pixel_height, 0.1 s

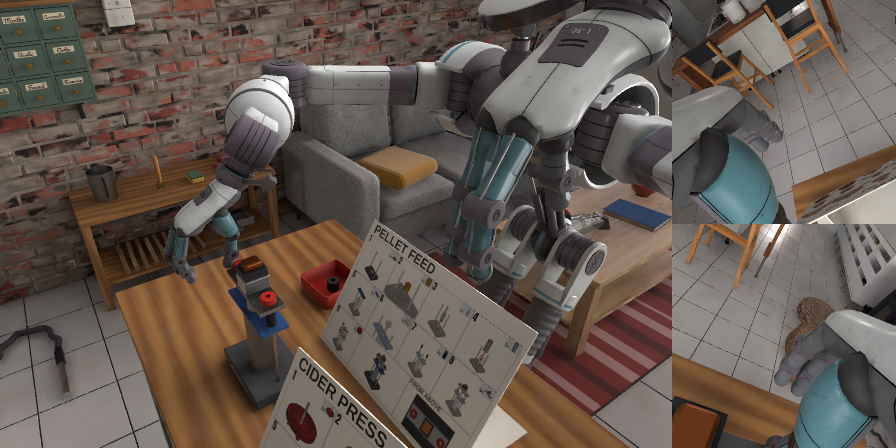R -260 543 776, 0 100 -1, -92 0 -40, 52, tips 18 23 153, 34 96 154, 9 95 154. L 149 218 368, 0 100 0, 76 0 65, 119, tips 21 14 152, 30 -130 154, 6 -130 154. Base. Camera 793, -2 51 86, 100 3 0

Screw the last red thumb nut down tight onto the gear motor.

R211263250500500500509t500491500i500500500m500500500 L516219576 B500500500
